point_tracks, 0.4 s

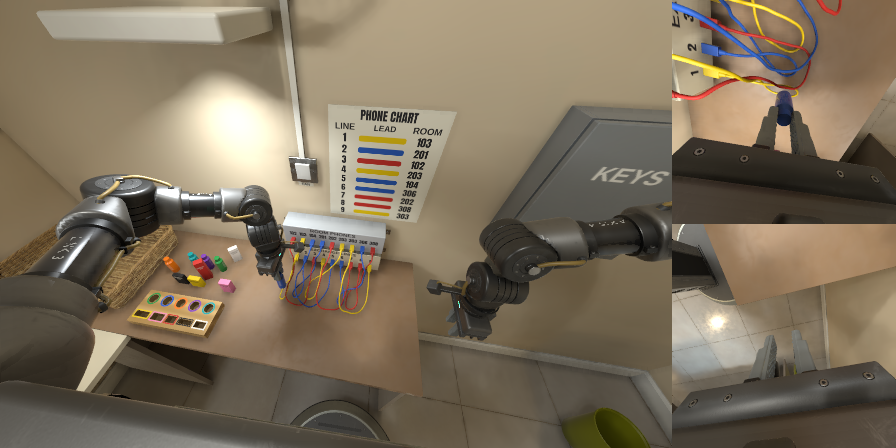R 291 252 558, 0 70 71, 17 -70 69, 22. L -189 163 734, 0 70 72, -16 71 -69, 18. Base. Camera 1572, 0 -70 -72
0: (472.9, 302.9, 0.472)
1: (453.4, 333.2, 0.543)
2: (450.2, 315.9, 0.572)
10: (269.6, 250.4, 0.648)
11: (275.4, 277.8, 0.721)
12: (279.3, 267.7, 0.747)
base: (0.000, 0.000, 0.000)

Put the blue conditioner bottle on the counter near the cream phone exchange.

0: (472.7, 302.8, 0.472)
1: (453.2, 333.2, 0.543)
2: (450.0, 315.9, 0.572)
10: (274.1, 251.5, 0.644)
11: (279.6, 278.9, 0.718)
12: (283.2, 269.1, 0.743)
